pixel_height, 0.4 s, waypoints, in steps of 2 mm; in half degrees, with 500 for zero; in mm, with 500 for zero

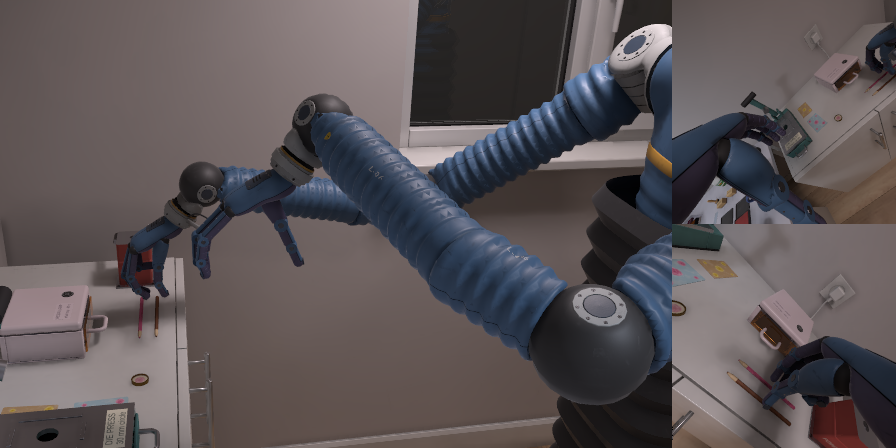R -332 710 1318, 0 100 0, -98 0 -20, 19, tips 15 24 144, 24 59 142, 6 58 142, -9 31 71. L -107 495 1013, 0 100 0, 98 0 20, 116, tips 15 27 139, 23 -111 142, 6 -111 142, -11 -111 137. Camera 1579, 1 39 92, 100 -3 0

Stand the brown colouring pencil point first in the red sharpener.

R156314406500500500501t500500500i500500500m500501500r500500500 L252262542500500500500
